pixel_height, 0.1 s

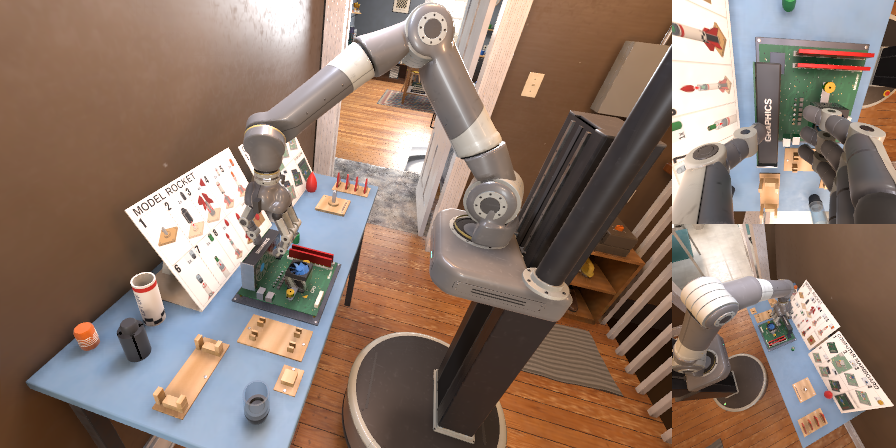R -120 525 685, 3 100 0, 97 -3 -26, 45, tips 0 -36 176, 30 33 178, 0 33 178, -30 32 178. Base. Camera 672, 6 55 83, 99 -11 0

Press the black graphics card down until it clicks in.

R269236156500500500508t500493500i500508500m500508500r500508500 B500500500
